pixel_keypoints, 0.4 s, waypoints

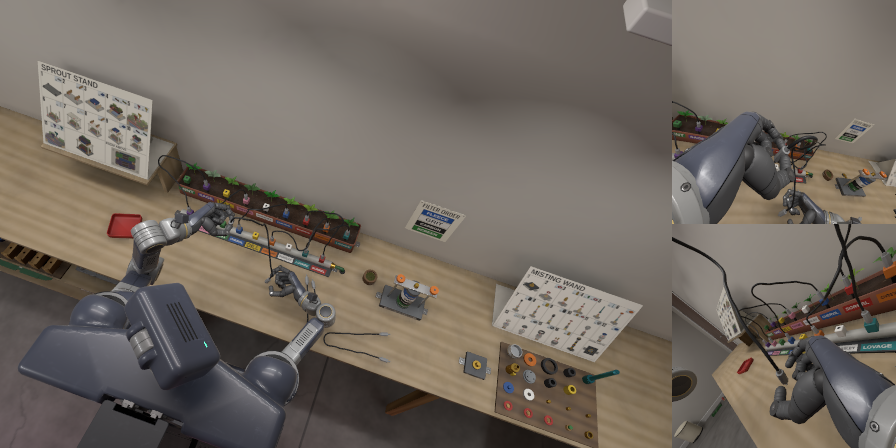R -237 202 1408, -100 -1 6, 3 -86 51, 18, tips 17 24 106, 17 70 108, 6 43 74, -10 40 66, -21 39 59. L -297 3 1166, 77 35 54, -4 86 -50, 2, tips 17 -34 106, 19 -57 108, 6 -45 63, -10 -43 56, -22 -42 51. Base. Camera 1471, 15 -51 -85

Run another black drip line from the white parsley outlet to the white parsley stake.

R464583505429592502432573506t500500500i500500500m500500500r500500500l500500500 L359477500397503502398497498t502485493i504518488m500501500r500500500l501501501 B500500500
